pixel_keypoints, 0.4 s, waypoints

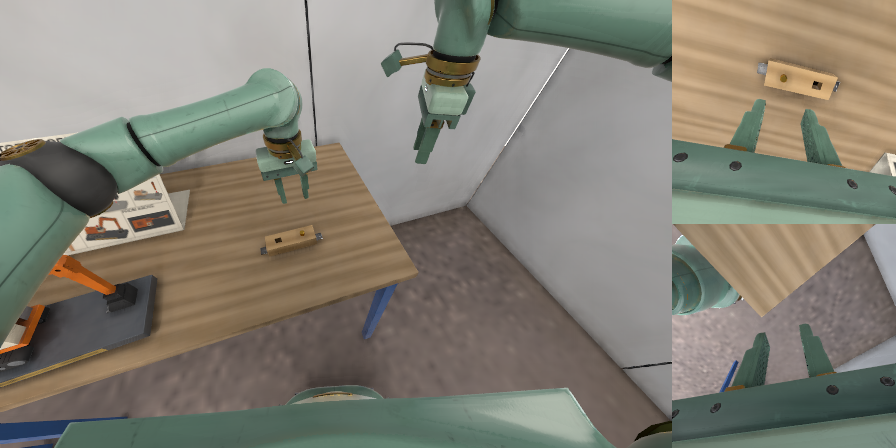R 164 -142 430, -1 62 78, 14 -77 62, 35. L -98 -68 525, 1 63 77, -95 25 -20, 41. Base. Camera 556, 0 -63 -78

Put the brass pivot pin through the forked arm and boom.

R608284500 L459464729455512695475505691 B500500500
